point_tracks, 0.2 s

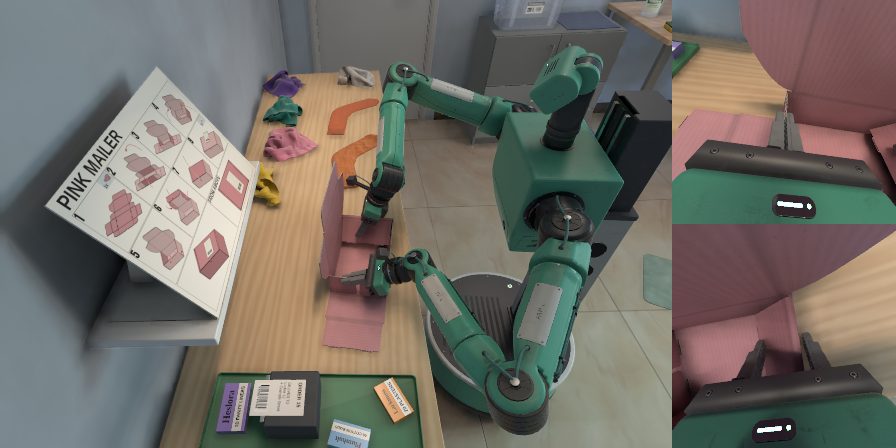R 77 9 1248, -33 66 68, 17 -66 73, 54. L 29 153 1085, -88 22 43, 17 -70 70, 2. Base. Camera 1734, -5 -72 -70
0: (374.8, 199.4, 1.167)
1: (358.1, 234.0, 1.221)
2: (361.0, 218.3, 1.275)
10: (386.5, 271.5, 1.033)
11: (346.2, 275.8, 1.092)
12: (345.0, 282.1, 1.077)
base: (0.000, 0.000, 0.000)

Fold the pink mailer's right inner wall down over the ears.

0: (373.9, 207.1, 1.173)
1: (358.2, 237.9, 1.244)
2: (360.8, 221.1, 1.287)
10: (385.6, 274.2, 1.039)
11: (345.3, 278.5, 1.096)
12: (344.3, 284.3, 1.082)
